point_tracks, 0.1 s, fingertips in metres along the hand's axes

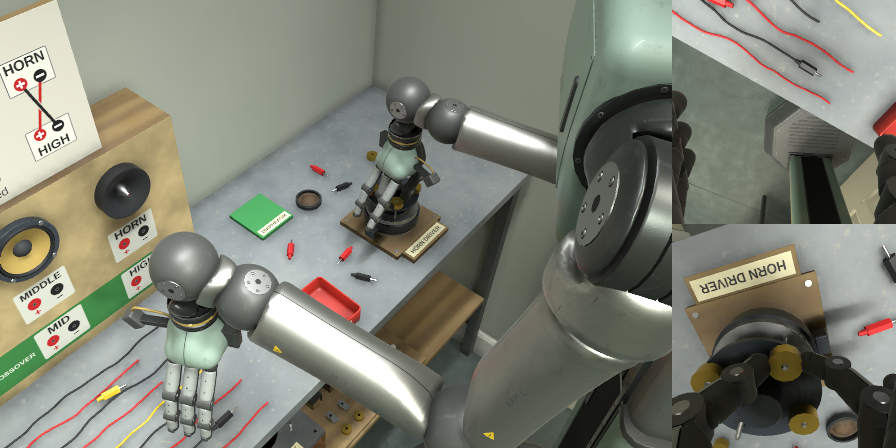R 119 -47 1287, -1 69 72, -79 44 -43, 18, tips 0 -18 144, 23 88 141, 0 18 146, -23 81 144. L -171 209 906, -1 69 72, 25 -69 67, 126, tips 0 76 145, 23 -74 147, 0 -74 147, -23 -74 147. Base. Camera 1001, 1 -69 -72
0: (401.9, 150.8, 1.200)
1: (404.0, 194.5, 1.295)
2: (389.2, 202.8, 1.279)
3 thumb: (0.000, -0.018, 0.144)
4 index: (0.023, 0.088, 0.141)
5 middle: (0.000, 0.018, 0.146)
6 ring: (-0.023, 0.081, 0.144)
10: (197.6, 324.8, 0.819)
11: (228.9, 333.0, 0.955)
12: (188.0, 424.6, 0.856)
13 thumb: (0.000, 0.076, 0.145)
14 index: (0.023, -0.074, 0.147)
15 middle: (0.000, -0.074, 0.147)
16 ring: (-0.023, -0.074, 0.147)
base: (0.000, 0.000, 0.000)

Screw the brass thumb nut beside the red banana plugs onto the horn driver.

0: (401.8, 150.9, 1.199)
1: (402.1, 197.0, 1.290)
2: (391.2, 199.8, 1.284)
3 thumb: (0.000, 0.006, 0.133)
4 index: (0.023, 0.089, 0.140)
5 middle: (0.000, -0.019, 0.126)
6 ring: (-0.023, 0.080, 0.144)
10: (197.3, 324.8, 0.819)
11: (228.7, 333.1, 0.955)
12: (187.8, 424.6, 0.856)
